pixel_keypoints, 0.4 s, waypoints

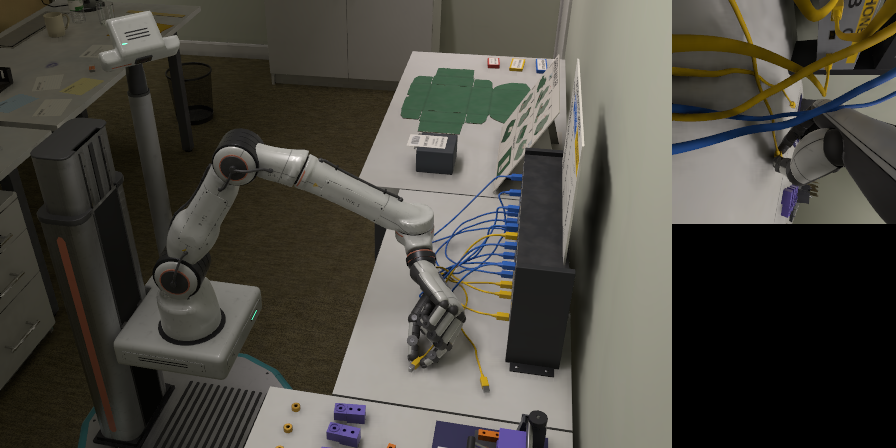R 176 278 1615, -44 89 -15, 80 31 -52, 0, tips 22 53 175, 23 81 177, 10 63 91, -14 60 81, -31 59 73. Base. Camera 1144, -3 -83 -55

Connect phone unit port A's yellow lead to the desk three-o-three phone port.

R600599501571672496580678497t501506499i501492498m500501499r499502499l500501499
